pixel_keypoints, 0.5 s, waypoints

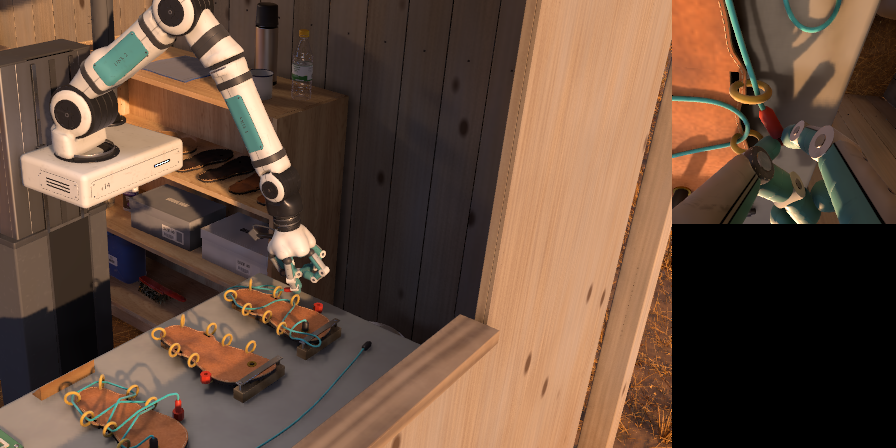R -83 138 1841, 14 89 42, 98 -18 4, 37, tips 0 25 106, 10 -3 148, 16 22 108, -16 22 108, -8 -6 147. Base. Camera 975, 7 -90 -43

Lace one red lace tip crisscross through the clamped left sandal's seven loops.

R456518498454591499476585498t500500501i496501498m500499500r500500500l503500499 B500500500
